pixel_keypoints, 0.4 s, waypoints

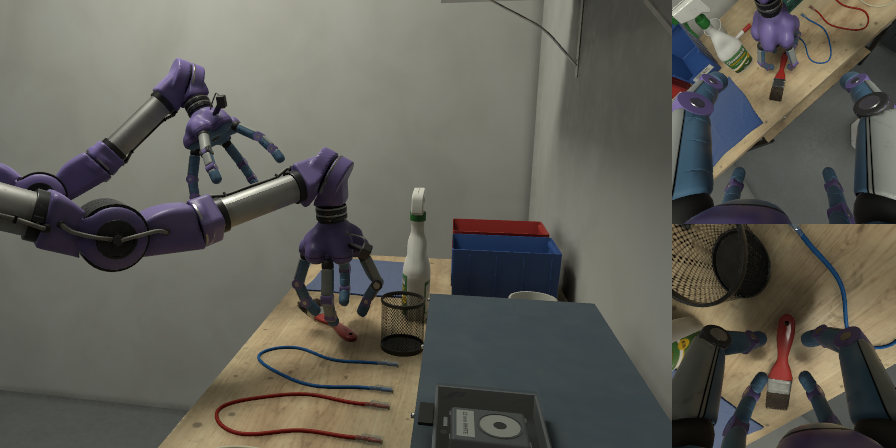R 5 166 1151, 7 96 26, -97 1 23, 73, tips 0 -47 179, 46 0 179, 0 46 179, -50 0 180. L -220 -95 1294, 47 87 -13, -24 -2 -97, 195, tips 0 110 179, 110 0 179, 0 -110 179, -110 0 179. Camera 471, 0 -97 -22

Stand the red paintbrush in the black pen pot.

R504565513525654507484646512t500500500i500500500m500500500r503499500 L377367500
